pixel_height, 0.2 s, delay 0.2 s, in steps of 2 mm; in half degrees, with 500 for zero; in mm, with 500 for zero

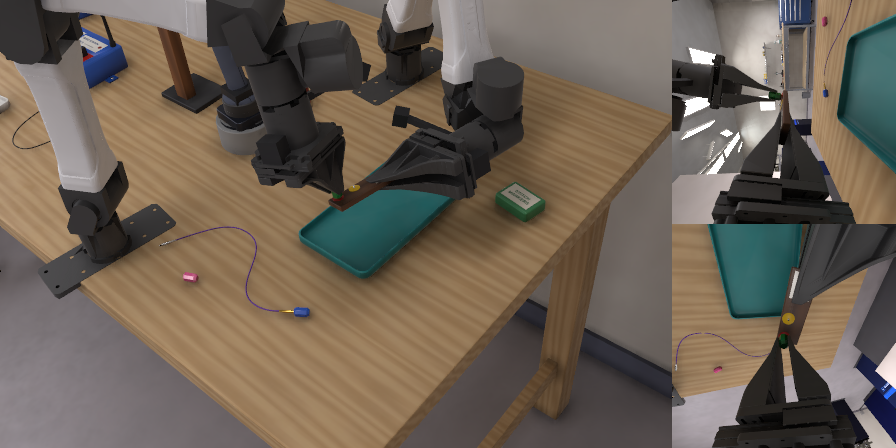R -64 599 698, 15 97 -19, 85 -23 -47, 11. L -12 621 724, -81 1 -59, 15 97 -18, 7. Camera 1533, -7 69 72, 99 10 0

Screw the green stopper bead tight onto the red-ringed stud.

R334181469485409517512 L375180456500500500493
